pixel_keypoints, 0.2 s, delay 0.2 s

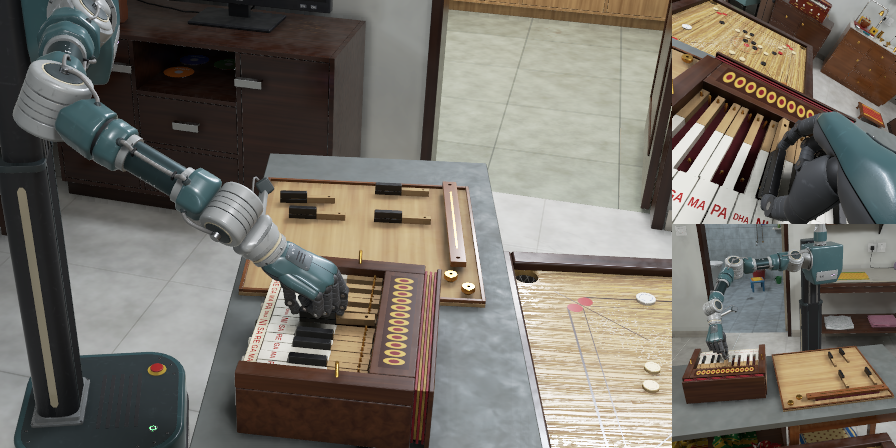R -29 132 1461, 8 76 65, 98 8 -20, 34, tips 16 13 124, 22 81 126, 6 43 74, -10 40 66, -21 39 60. Base. Camera 960, 2 -87 -49

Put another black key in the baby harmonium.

R471538503468621502492626503t500510499i500490499m500500499r500500500l500500500 B500500500
